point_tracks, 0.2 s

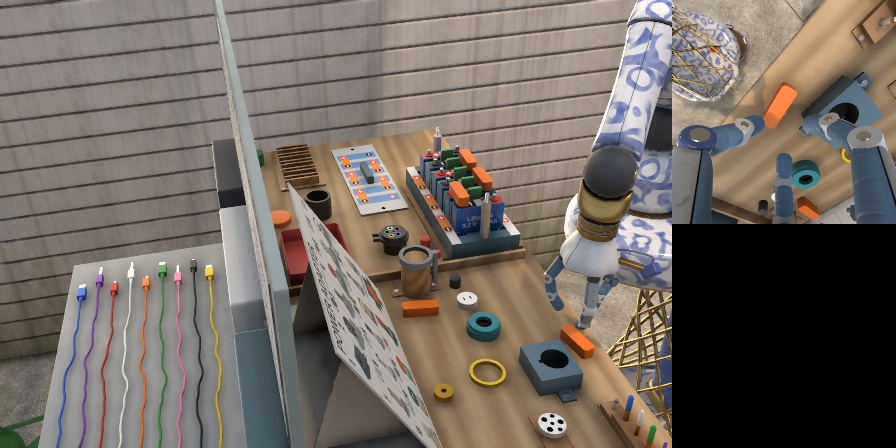R 394 140 1144, -1 85 52, -91 20 -35, 44, tips 0 -30 146, 26 15 146, -26 15 146. Base. Camera 838, -5 -84 -54
0: (591.4, 247.0, 1.082)
1: (592.0, 303.8, 1.155)
2: (561.0, 313.5, 1.133)
3: (0.000, -0.030, 0.146)
4: (0.026, 0.015, 0.146)
5: (-0.026, 0.015, 0.146)
base: (0.000, 0.000, 0.000)

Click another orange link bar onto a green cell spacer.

0: (591.6, 249.0, 1.083)
1: (592.2, 305.6, 1.157)
2: (561.3, 315.2, 1.134)
